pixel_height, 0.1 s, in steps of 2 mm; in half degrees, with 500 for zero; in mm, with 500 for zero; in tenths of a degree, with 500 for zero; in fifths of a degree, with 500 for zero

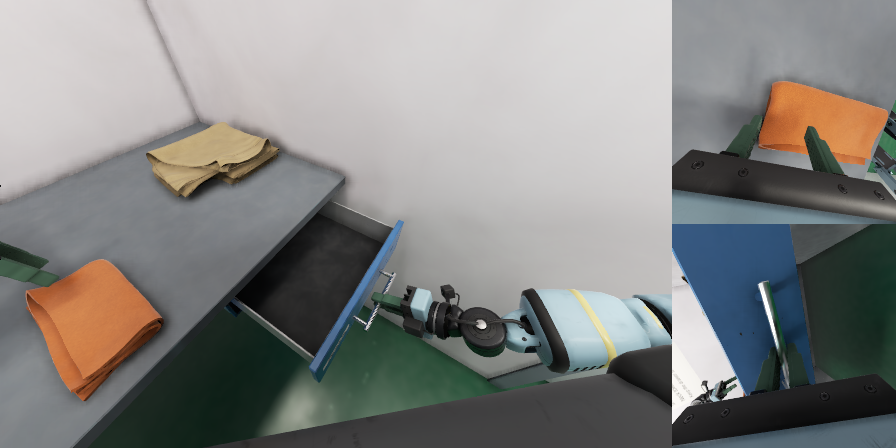R 102 517 221, -78 42 47, 36 91 -23, 12. L -510 340 199, 21 97 10, 84 -13 -53, 60. Base. Head -8 48. Camera 1235, 0 74 67, 100 0 0

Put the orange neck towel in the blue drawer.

R378298360500500500488 L050276437499500498500 B500500500
